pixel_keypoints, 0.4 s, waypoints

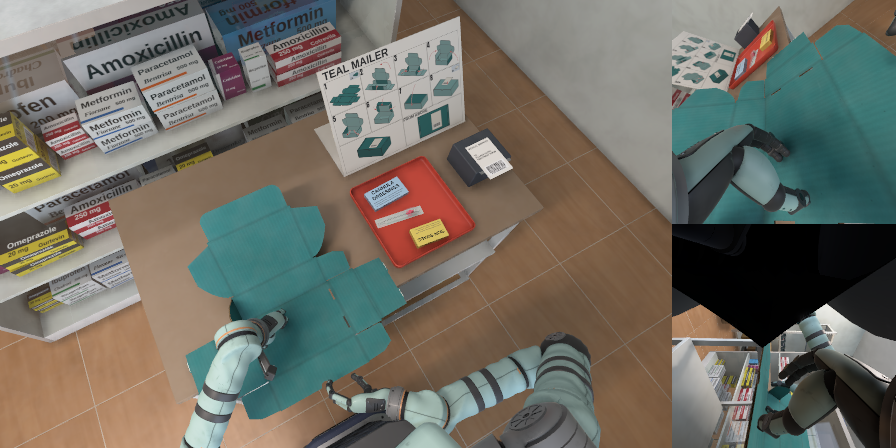R 16 351 903, -53 -28 80, -85 14 -51, 49, tips 12 9 105, 18 70 106, 4 70 105. L -147 260 959, -14 53 83, -52 68 -52, 47, tips 12 -9 104, 18 -67 105, 4 -71 105. Base. Camera 1719, 0 -42 -91

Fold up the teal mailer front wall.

R541783532517726528490746515t500493500i500507500m500507500 L439638514427684507446646513t500500500i501483499m499500500 B500500500
